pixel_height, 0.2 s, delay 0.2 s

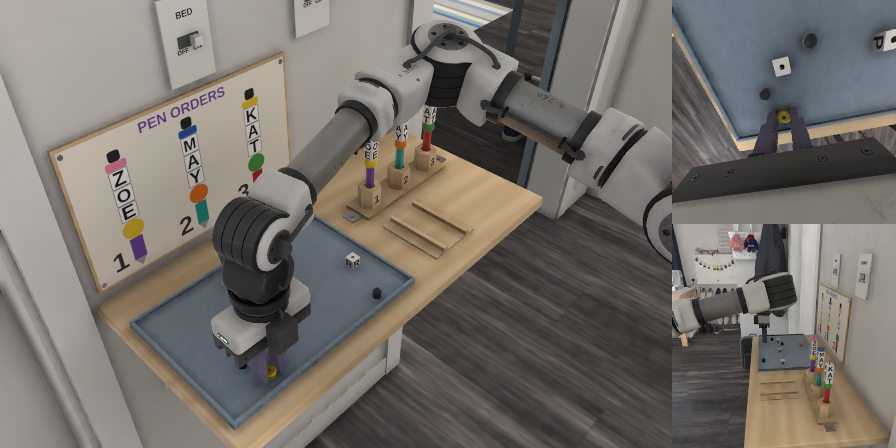R -88 651 488, 0 100 0, 70 0 72, 17. Camera 670, 0 65 76, 100 1 0

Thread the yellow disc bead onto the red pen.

R277333055500500500483
